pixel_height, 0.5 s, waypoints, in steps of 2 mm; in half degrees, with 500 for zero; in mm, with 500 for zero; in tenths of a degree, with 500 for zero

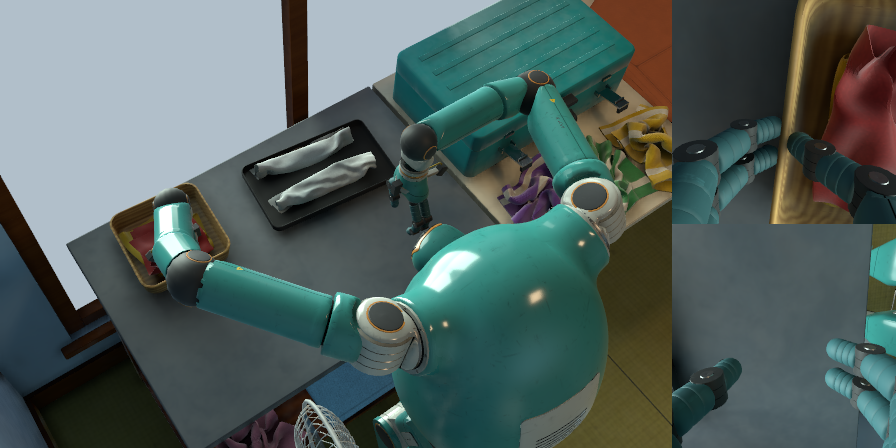R 182 1512 955, -2 100 -7, 52 -5 -85, 60, tips 0 -39 145, 12 38 147, -12 38 147. L -288 1635 886, 4 100 -6, -57 7 82, 3, tips 0 11 146, 12 -9 148, -12 -11 147. Base. Camera 2466, 2 85 52, 100 -2 0

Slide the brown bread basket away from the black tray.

R404214477500500500501t500500500i500500500m500500500 L189267416500500500522t500511500i500488499m500490499 B500500500
